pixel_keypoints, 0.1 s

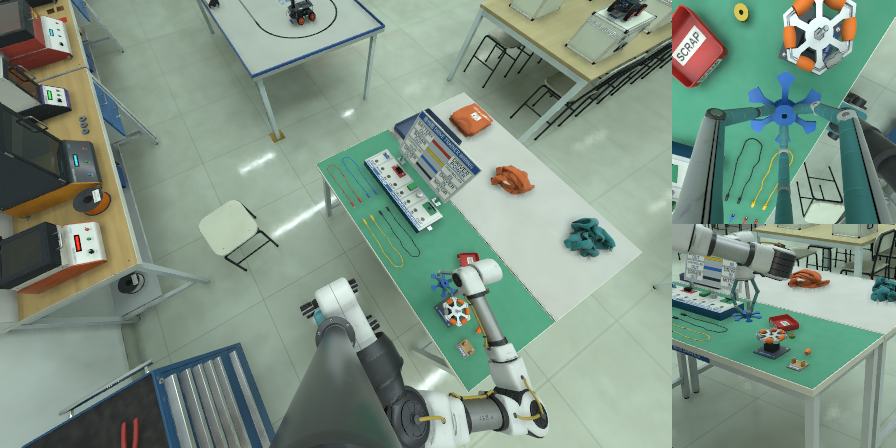R 494 267 1016, 0 37 93, -92 36 -14, 28, tips 0 -21 198, 19 11 199, -16 9 199. Base. Camera 1184, 0 -36 -93

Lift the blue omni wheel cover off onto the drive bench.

R612575548604579541597582544t500517495i475485490m524488491 B500500500
